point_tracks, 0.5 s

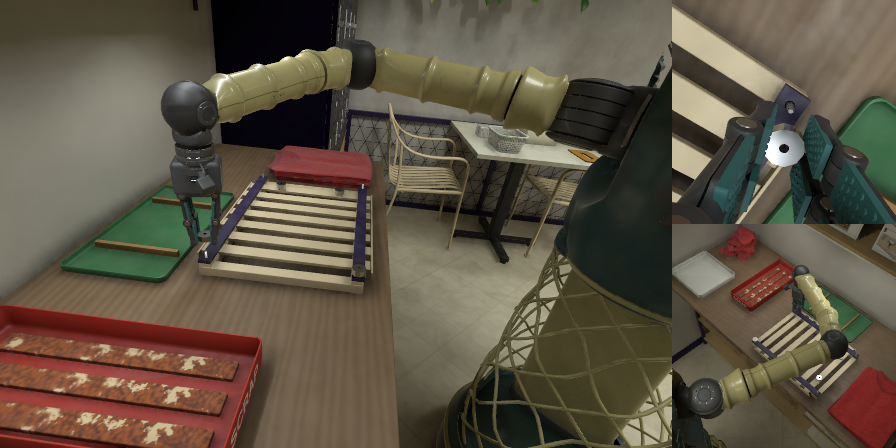R -255 14 689, -8 87 49, -98 3 -22, 23. Base. Camera 457, 8 -87 -49
0: (197.0, 172.0, 0.630)
1: (215.3, 229.6, 0.694)
2: (192.0, 230.4, 0.684)
base: (0.000, 0.000, 0.000)

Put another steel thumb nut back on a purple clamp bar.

0: (196.2, 175.9, 0.622)
1: (213.2, 233.9, 0.685)
2: (192.8, 234.6, 0.677)
